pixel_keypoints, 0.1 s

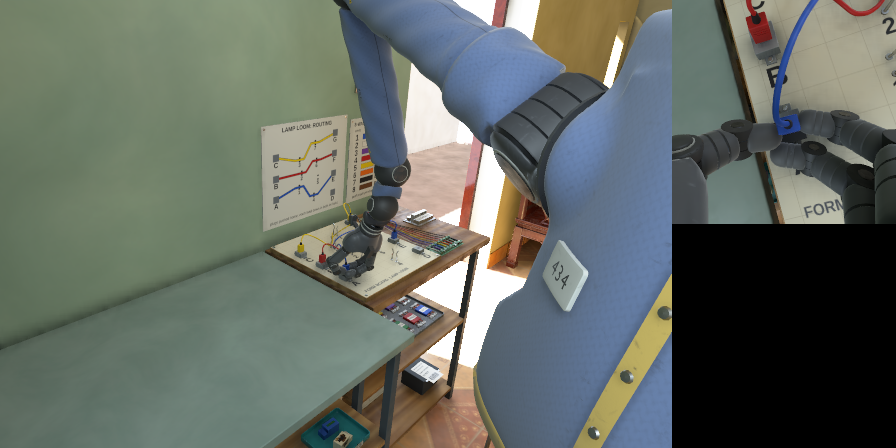R 27 138 1312, -34 69 63, 88 -1 48, 0, tips 0 -13 159, 15 20 160, -15 -1 156. Base. Camera 684, 5 -92 -40

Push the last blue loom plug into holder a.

R524530500507572502510571499t500514492i500480489m500497497 B500500500
